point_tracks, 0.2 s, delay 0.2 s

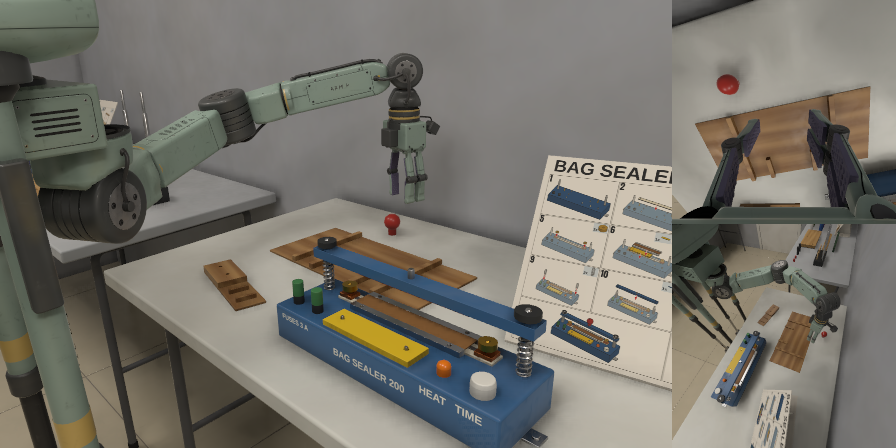R 145 -71 1144, 4 95 32, 48 27 -84, 61. Base. Camera 462, -4 -94 -33
0: (403.1, 133.3, 1.105)
1: (392.3, 185.6, 1.178)
2: (414.6, 193.8, 1.111)
base: (0.000, 0.000, 0.000)

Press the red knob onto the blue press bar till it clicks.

0: (391.1, 133.9, 1.202)
1: (380.9, 182.1, 1.275)
2: (402.4, 189.4, 1.210)
